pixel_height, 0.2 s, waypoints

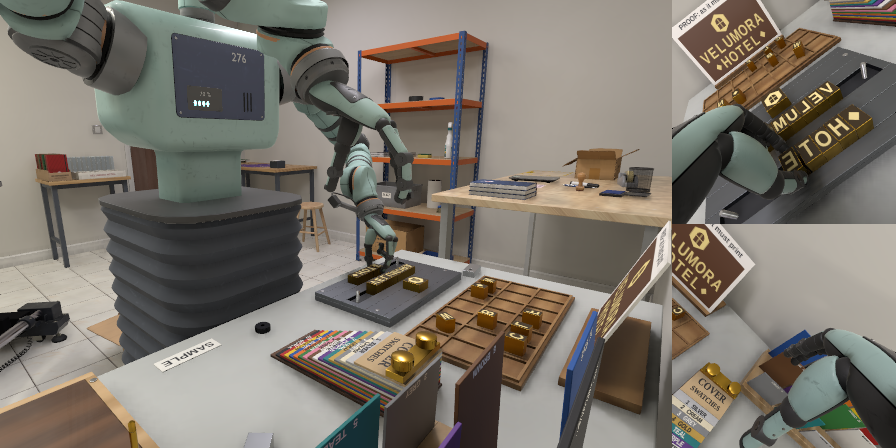R 32 53 415, 0 100 0, 76 0 -65, 81, tips 13 -10 103, 18 89 104, 3 90 105. L 88 271 781, -17 97 -17, -75 -2 66, 11, tips 13 -23 104, 13 -55 105, 5 -37 53. Base. Camera 303, 0 22 98, 100 0 0

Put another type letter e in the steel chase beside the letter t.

R365187250500500500500 L375266031499500499489t501486496i502513496m500500500 B500500500
